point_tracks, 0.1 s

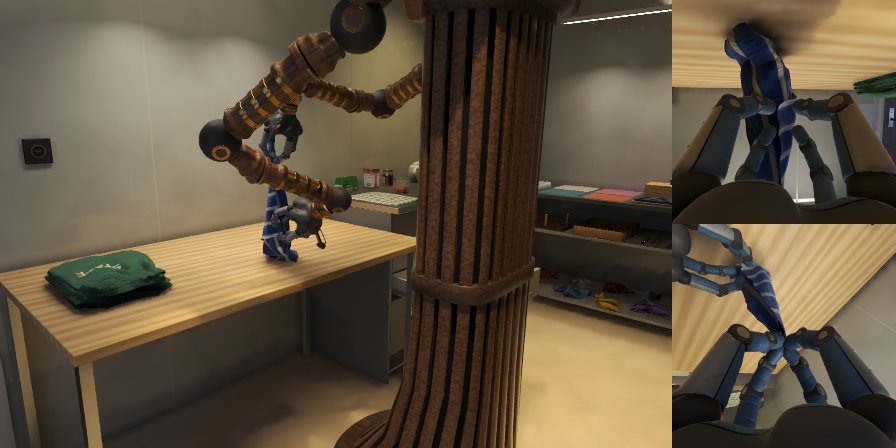R -214 -226 1660, -29 83 48, -52 -56 64, 1, tips 0 -13 173, 11 1 172, 0 8 171, -8 -2 171. L -183 15 1656, -68 32 66, -20 78 -59, 42, tips 0 31 179, 30 0 179, 0 -31 179, -31 0 179. Base. Camera 1319, 0 -98 -22
0: (282.1, 126.9, 1.602)
1: (275.2, 160.0, 1.653)
2: (272.5, 157.1, 1.667)
3: (0.000, -0.013, 0.173)
4: (0.011, 0.001, 0.172)
5: (0.000, 0.008, 0.171)
6: (-0.008, -0.002, 0.171)
10: (304.3, 216.0, 1.576)
11: (280.0, 234.4, 1.637)
12: (284.8, 220.4, 1.674)
13: (0.000, 0.031, 0.179)
14: (0.030, 0.000, 0.179)
15: (0.000, -0.031, 0.179)
16: (-0.031, 0.000, 0.179)
base: (0.000, 0.000, 0.000)

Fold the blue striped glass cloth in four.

0: (282.1, 126.9, 1.602)
1: (275.1, 159.9, 1.654)
2: (272.6, 157.2, 1.666)
3: (0.000, 0.006, 0.160)
4: (-0.017, 0.000, 0.150)
5: (0.000, -0.018, 0.150)
6: (0.017, 0.000, 0.150)
10: (307.0, 219.3, 1.581)
11: (281.0, 235.0, 1.642)
12: (286.9, 219.6, 1.679)
13: (0.000, 0.033, 0.179)
14: (0.033, 0.000, 0.179)
15: (0.000, -0.033, 0.179)
16: (-0.034, 0.000, 0.179)
